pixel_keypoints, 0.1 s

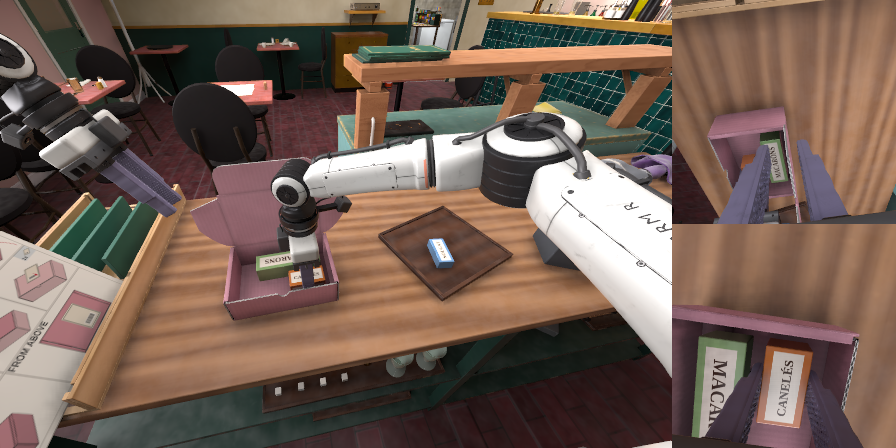R -65 127 573, 0 74 67, 21 65 -73, 43. L -322 -40 486, 42 62 67, -22 -65 73, 30. Base. Head -12 42. Camera 510, 0 -74 -67

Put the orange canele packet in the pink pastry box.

R466527502469562511474604492 L271393499337457499330479499 B500500500
